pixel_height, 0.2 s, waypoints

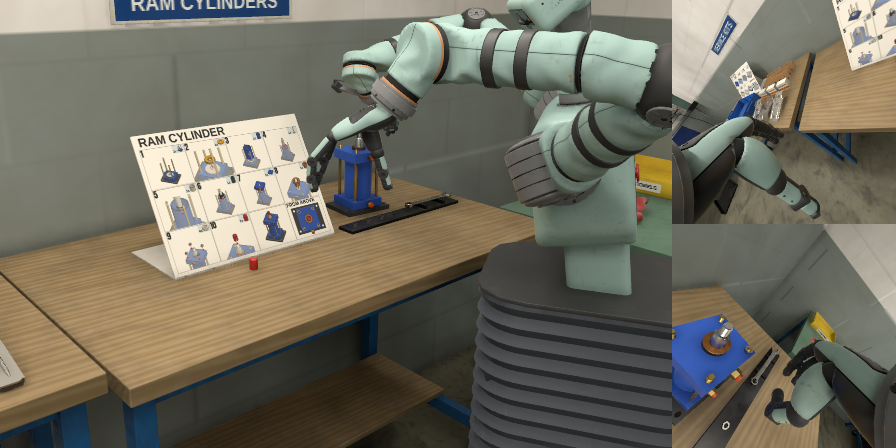R 119 371 1705, -1 100 1, 76 0 65, 12, tips 14 22 90, 14 57 92, 5 37 62. L 24 267 940, 0 100 0, 100 0 0, 81, tips 13 10 103, 18 -89 104, 3 -90 105. Base. Camera 576, 0 33 94, 100 -1 0

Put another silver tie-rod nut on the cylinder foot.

R382177110499435499500i500500500m500500500 L350181308500501500500 B501500500
